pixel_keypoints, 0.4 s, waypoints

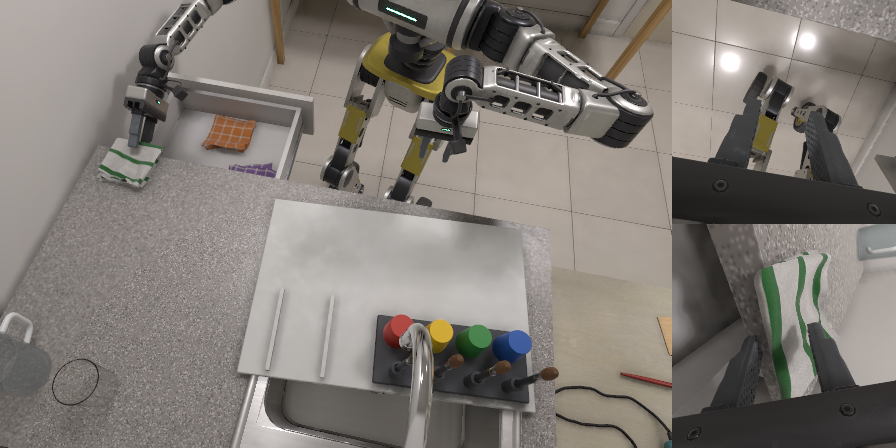R -461 -186 1019, -19 98 -2, -6 -3 -100, 40. L 209 -150 923, -3 46 89, -98 -19 7, 39. Base. Camera 1011, 3 -46 -89

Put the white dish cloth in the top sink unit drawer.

R312310495306387488296381501 L611336500 B500500500
